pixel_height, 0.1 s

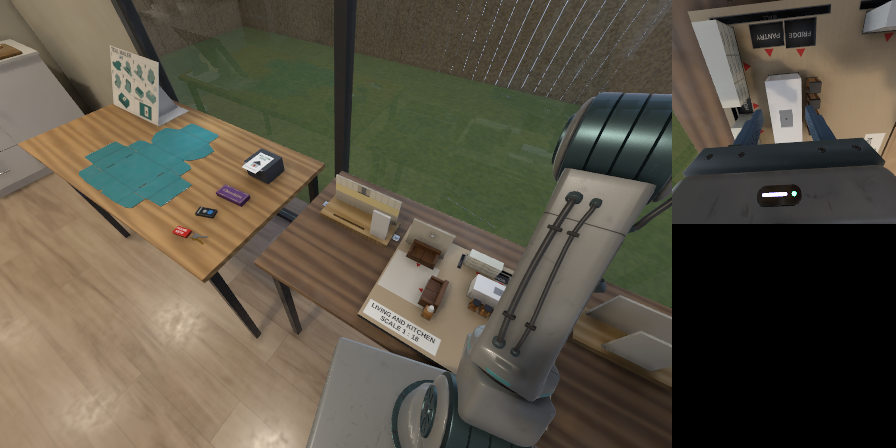R 488 667 307, 0 100 0, -54 0 -84, 61. Base. Camera 778, 0 78 63, 100 0 0

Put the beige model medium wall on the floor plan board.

R544296129500500500488
